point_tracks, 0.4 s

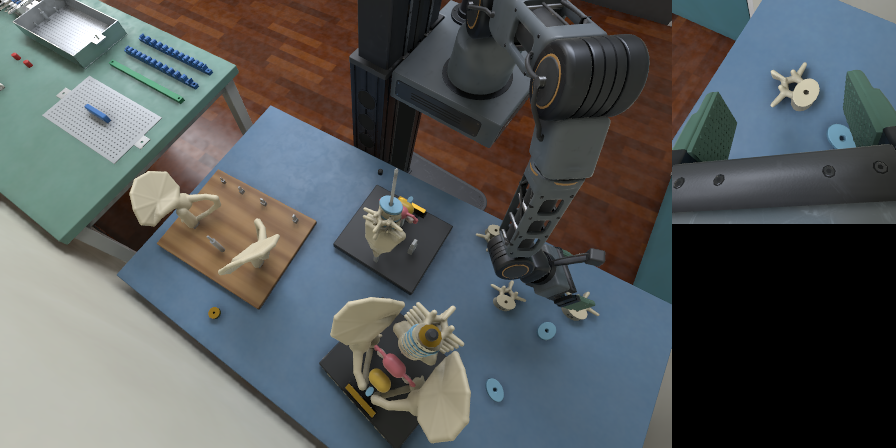R 506 123 724, 89 32 32, -8 81 -58, 92. Base. Camera 868, -7 -40 -91
0: (533.2, 265.0, 0.685)
1: (564.4, 258.0, 0.757)
2: (581.8, 305.9, 0.691)
base: (0.000, 0.000, 0.000)

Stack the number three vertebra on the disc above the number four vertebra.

0: (558.8, 263.4, 0.726)
1: (600.6, 277.7, 0.767)
2: (583.8, 319.4, 0.729)
